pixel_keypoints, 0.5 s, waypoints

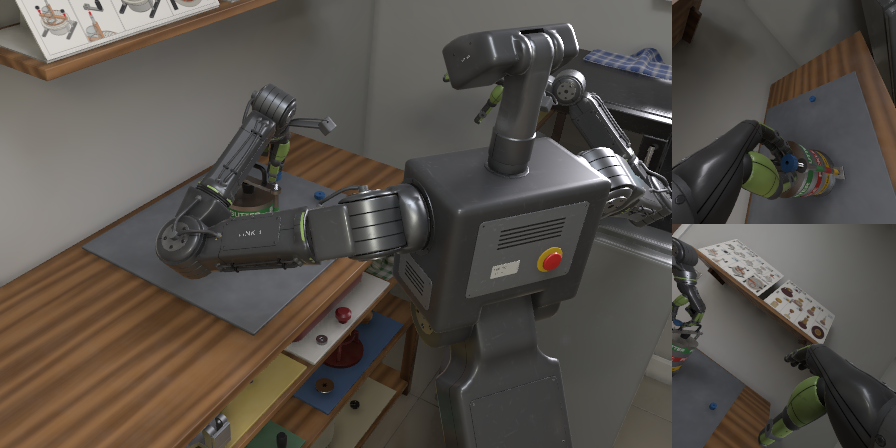R 286 -282 1494, -68 40 61, -62 -76 -19, 96, tips 15 -13 123, 21 105 124, 4 106 125, -13 107 121, -27 101 104. L -130 -106 1391, -20 82 54, -4 55 -84, 19, tips 16 -30 124, 23 -65 126, 6 -63 125, -10 -43 56, -22 -42 51. Base. Camera 933, 5 -83 -56

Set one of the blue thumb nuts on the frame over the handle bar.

R670268500640340500612282501t500500500i501499500m500501500r500500500l499503498 L446353505437434510438425501t501493499i499506499m500502499r500500500l500500500 B500500500
